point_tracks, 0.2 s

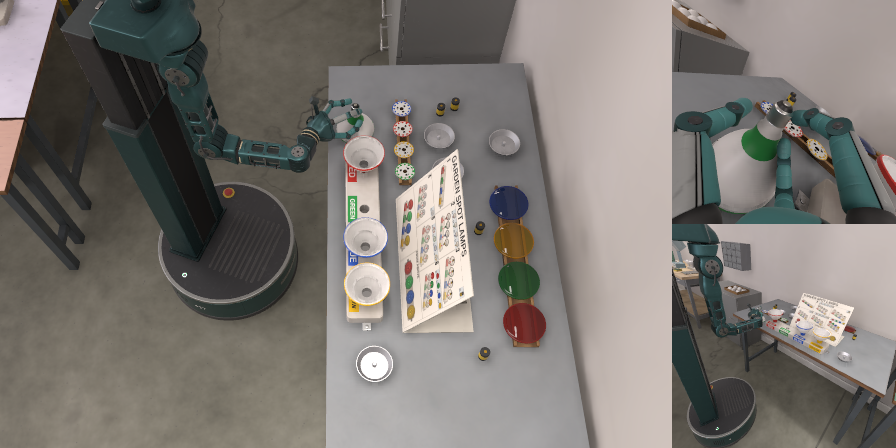R 61 -339 2043, 88 -40 24, 47 77 -43, 50, tips 0 -50 153, 16 9 153, -27 16 153. Base. Camera 1741, -3 -47 -88
0: (320.1, 127.0, 2.013)
1: (349.3, 104.7, 2.058)
2: (360.3, 120.7, 2.027)
3: (0.000, -0.050, 0.153)
4: (0.016, 0.009, 0.153)
5: (-0.027, 0.016, 0.153)
base: (0.000, 0.000, 0.000)

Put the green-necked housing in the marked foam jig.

0: (320.1, 126.9, 2.014)
1: (349.4, 104.7, 2.058)
2: (360.3, 120.6, 2.028)
3: (0.000, -0.050, 0.152)
5: (-0.027, 0.015, 0.152)
